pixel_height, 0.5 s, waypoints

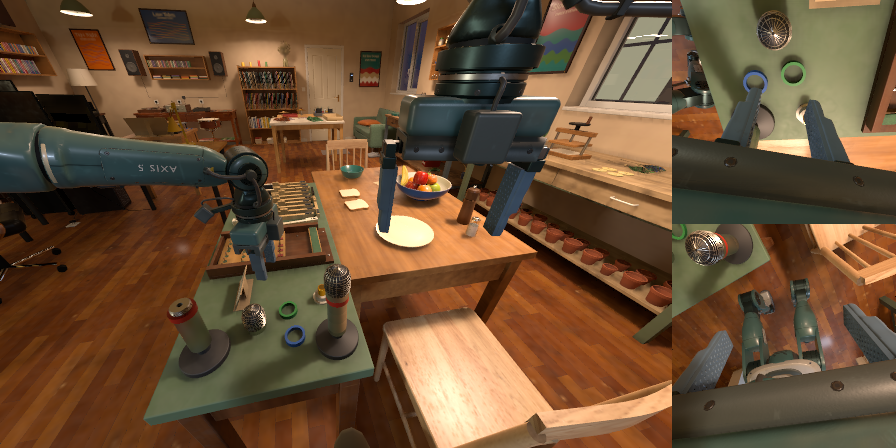R 115 129 213, 0 100 0, 100 0 -6, 110. L -147 324 354, 0 100 0, 9 0 100, 44. Base. Camera 505, 0 53 85, 100 0 0

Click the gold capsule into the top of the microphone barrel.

R438220375500500500500 L320278071501451499500 B500500500
